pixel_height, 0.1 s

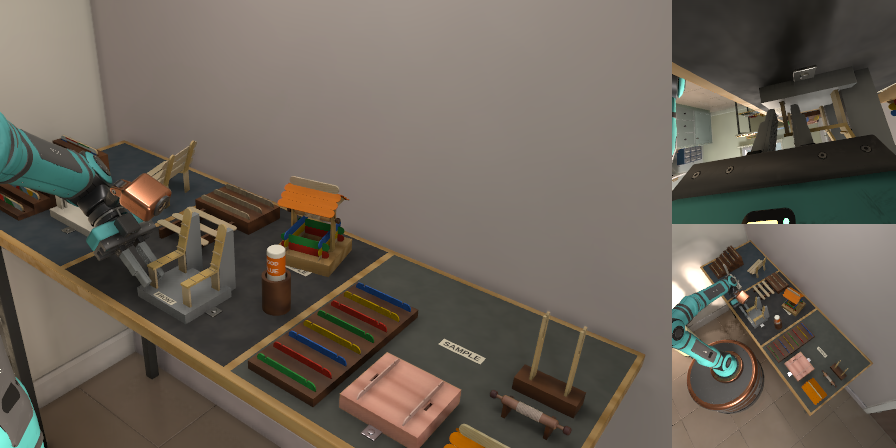R -312 695 1043, 62 62 -48, 61 0 79, 20. Camera 735, 2 48 88, 100 -4 0

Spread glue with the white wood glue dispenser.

R146271044500500500500
